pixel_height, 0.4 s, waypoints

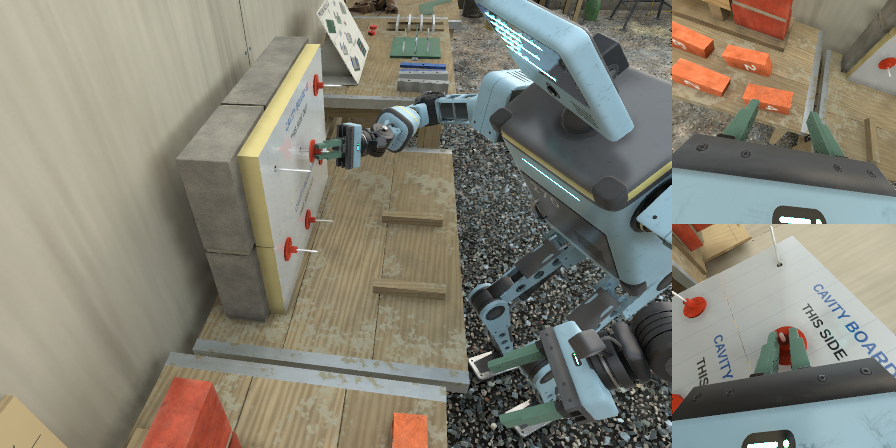R -59 564 938, -74 -24 -63, 5 -95 30, 15. L 212 574 307, -79 61 6, 7 -1 100, 68. Base. Camera 862, -2 65 76, 100 4 0

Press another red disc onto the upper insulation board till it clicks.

R315150299500500500485 B500500500
